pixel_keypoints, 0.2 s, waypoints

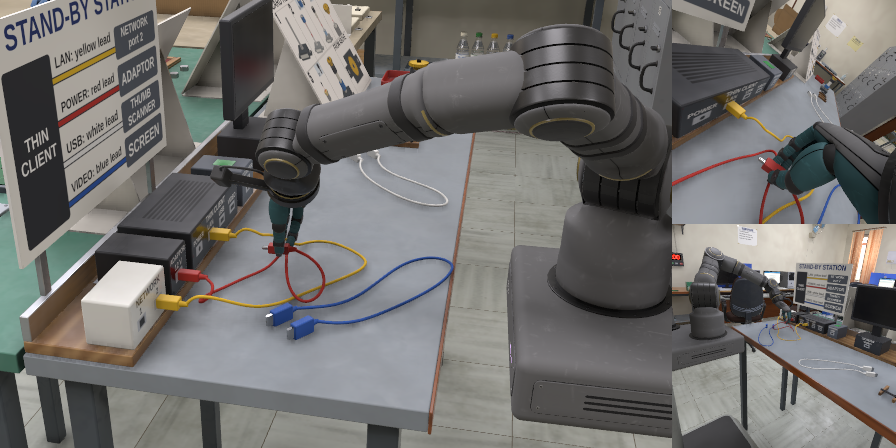R -72 26 1089, -16 87 46, 21 -43 88, 7, tips 12 29 105, 17 48 106, 4 50 105. Base. Camera 552, 2 -90 -43

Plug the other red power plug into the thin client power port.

R457408501442535504446524498t503513496i500490497m499497499 B500500500
